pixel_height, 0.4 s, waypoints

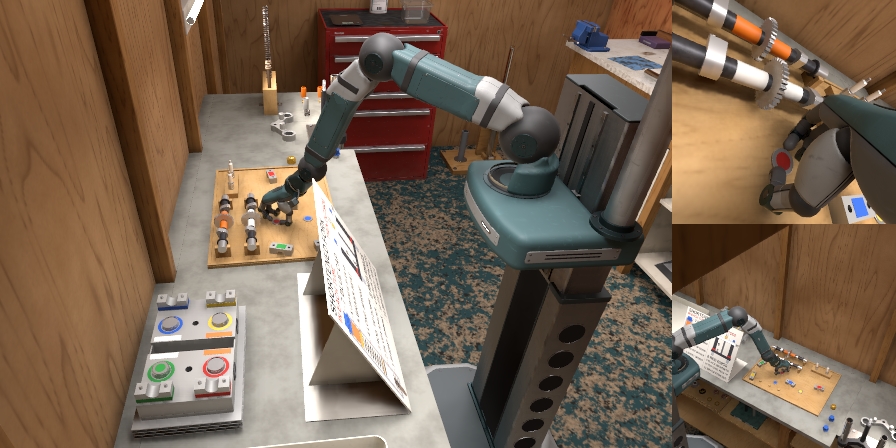R -156 841 1180, 0 100 0, -89 0 46, 13, tips 17 26 106, 18 65 107, 6 43 74. Base. Camera 846, 1 58 81, 100 -2 0

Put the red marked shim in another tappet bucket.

R276223003500500500487t500504499i500496499m500500497 B500500500
